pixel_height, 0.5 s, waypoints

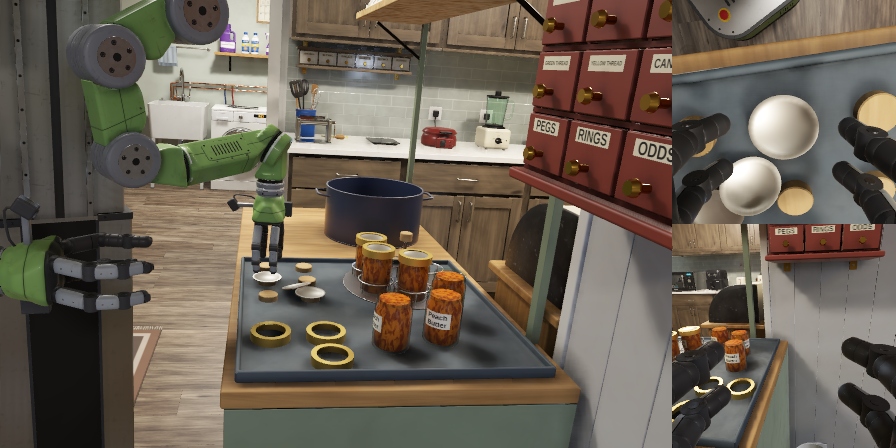R -227 255 660, 96 0 26, 26 0 -96, 81, tips 18 -49 147, 18 48 146, -18 48 146, -18 -49 147. L -123 421 1188, 1 100 0, 3 0 100, 75, tips 18 45 146, 18 -45 147, -18 -46 147, -18 45 147. Base. Camera 485, 2 27 96, 100 -7 0

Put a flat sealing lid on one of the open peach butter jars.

R139267230500500500501t500500500i500500500m500500500r500500500 L267259064500500500481t500494500i500509499m500508499r500492499 B500500500
